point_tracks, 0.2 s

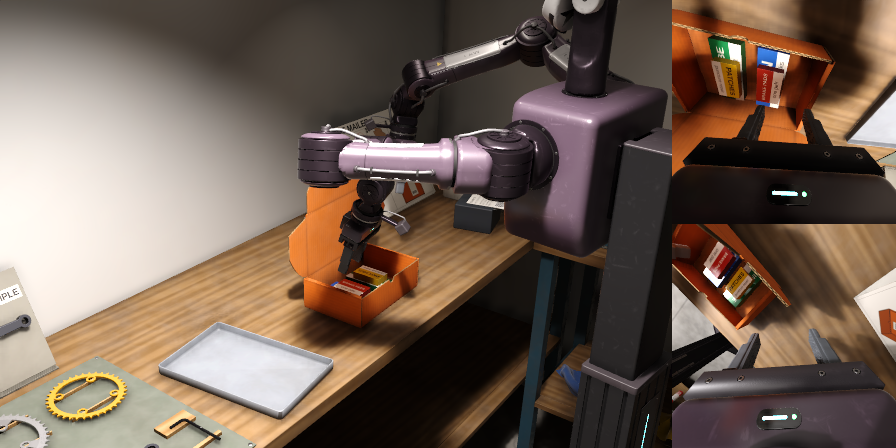R 147 -99 1970, -14 96 24, -28 -28 92, 70. L 33 86 1765, -25 80 55, -49 38 -78, 54. Base. Camera 1770, 1 -91 -41
0: (400.7, 137.1, 1.940)
1: (399.4, 188.1, 1.928)
2: (386.9, 179.9, 2.011)
10: (363.5, 218.3, 1.699)
11: (341.4, 267.8, 1.736)
12: (357.1, 254.0, 1.794)
base: (0.000, 0.000, 0.000)

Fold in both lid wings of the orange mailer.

0: (394.8, 132.2, 1.938)
1: (397.6, 183.4, 1.929)
2: (377.2, 175.4, 2.002)
10: (351.1, 223.3, 1.659)
11: (330.5, 275.0, 1.693)
12: (345.4, 260.0, 1.753)
